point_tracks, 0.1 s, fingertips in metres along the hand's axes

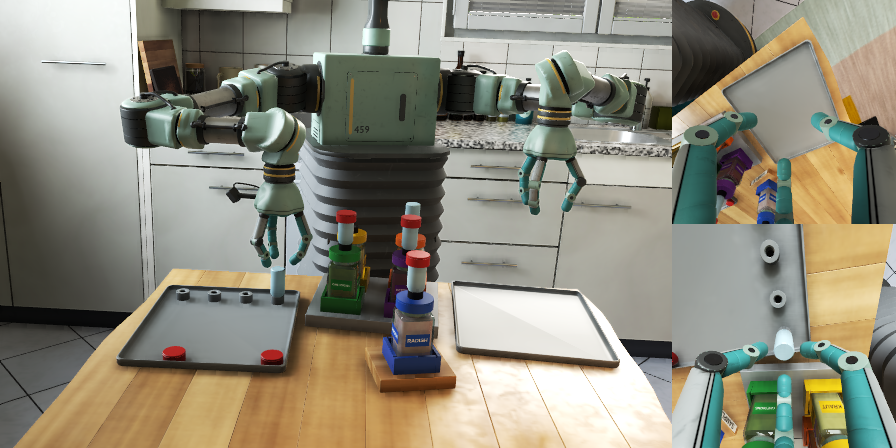R -111 62 1282, -3 96 28, 65 -19 74, 43, tips 0 -29 147, 25 15 147, -25 15 146. L 396 -40 1275, -4 96 28, 99 6 -8, 69, tips 0 43 147, 37 -21 146, -37 -21 146. Base. Camera 525, 4 -96 -28
0: (278.2, 194.8, 1.249)
1: (265.7, 259.2, 1.259)
2: (288.8, 251.9, 1.305)
3 thumb: (0.000, -0.029, 0.147)
4 index: (0.025, 0.015, 0.147)
5 middle: (-0.025, 0.015, 0.146)
10: (550.0, 139.6, 1.242)
11: (565.8, 203.5, 1.271)
12: (518.3, 200.7, 1.278)
13 thumb: (0.000, 0.043, 0.147)
14 index: (0.037, -0.021, 0.146)
15 middle: (-0.037, -0.021, 0.146)
base: (0.000, 0.000, 0.000)

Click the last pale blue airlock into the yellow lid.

3 thumb: (0.000, -0.029, 0.146)
4 index: (0.025, 0.015, 0.146)
5 middle: (-0.026, 0.015, 0.146)
10: (585.3, 144.3, 1.260)
11: (600.6, 207.1, 1.290)
12: (553.0, 204.5, 1.297)
14 index: (0.037, -0.022, 0.146)
